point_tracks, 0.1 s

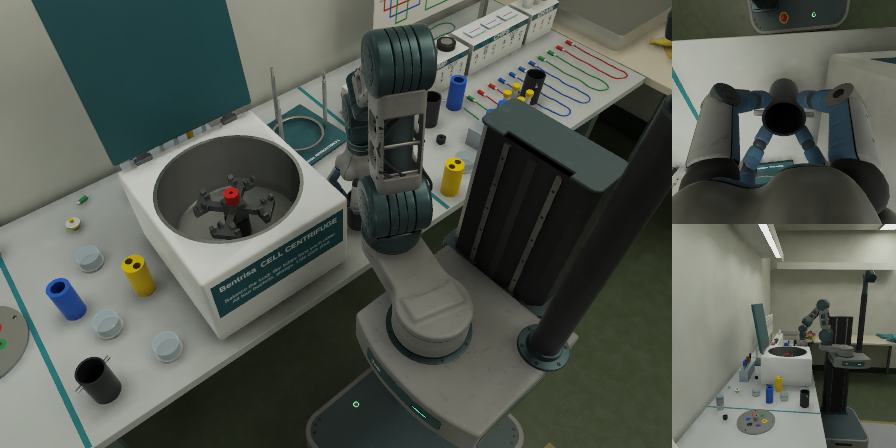R 55 -64 1269, 1 64 77, -99 -12 12, 51, tips 0 -35 157, 35 0 157, 0 35 157, -35 0 157. Base. Camera 1053, -1 -64 -77
0: (359.4, 159.3, 1.176)
1: (373.1, 197.9, 1.265)
2: (343.2, 194.3, 1.273)
3: (0.000, -0.035, 0.157)
4: (0.035, 0.000, 0.157)
5: (0.000, 0.035, 0.157)
6: (-0.035, 0.000, 0.157)
base: (0.000, 0.000, 0.000)

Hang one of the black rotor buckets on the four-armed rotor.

0: (358.2, 142.0, 1.137)
1: (369.3, 182.8, 1.226)
2: (344.8, 180.0, 1.232)
3: (0.000, -0.018, 0.150)
4: (0.008, 0.000, 0.145)
5: (0.000, 0.007, 0.144)
6: (-0.006, 0.000, 0.144)
